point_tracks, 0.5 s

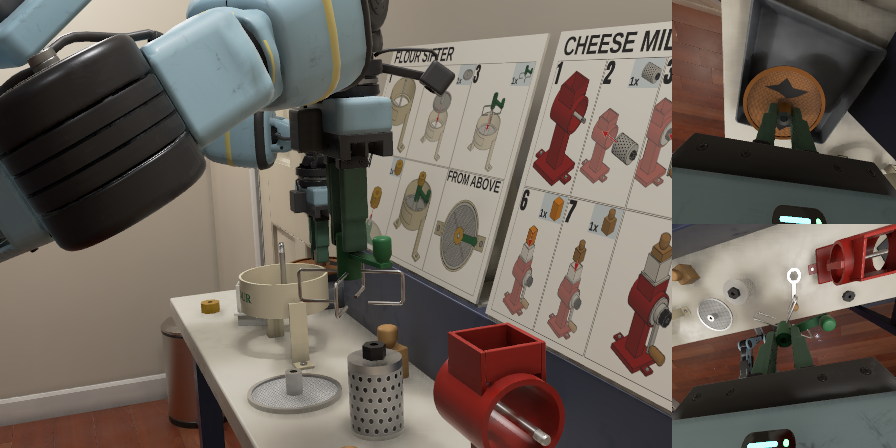R 11 9 746, 4 98 19, 32 17 -93, 20. L -28 51 1444, 4 98 19, 33 16 -93, 19. Base. Camera 388, -5 -98 -19
0: (341.6, 96.7, 0.722)
1: (340.2, 229.0, 0.765)
2: (355.2, 237.3, 0.727)
10: (315.9, 183.8, 1.421)
11: (322.4, 255.2, 1.426)
12: (315.3, 250.7, 1.462)
base: (0.000, 0.000, 0.000)

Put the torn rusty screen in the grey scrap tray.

0: (341.4, 96.5, 0.722)
1: (343.6, 230.9, 0.755)
2: (351.1, 235.0, 0.736)
10: (326.0, 196.6, 1.416)
11: (331.0, 267.0, 1.430)
12: (327.2, 264.4, 1.448)
